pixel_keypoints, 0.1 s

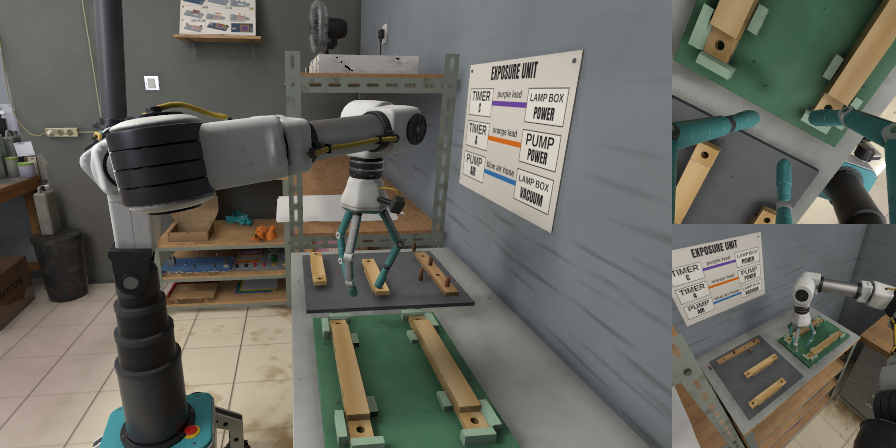R 46 111 783, -3 95 30, -99 1 -11, 54, tips 0 -33 200, 29 17 200, -29 17 200. Base. Camera 1307, 1 -95 -30

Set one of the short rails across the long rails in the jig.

R531481578546565575512566577t500500500i500500500m500500500 B500500500
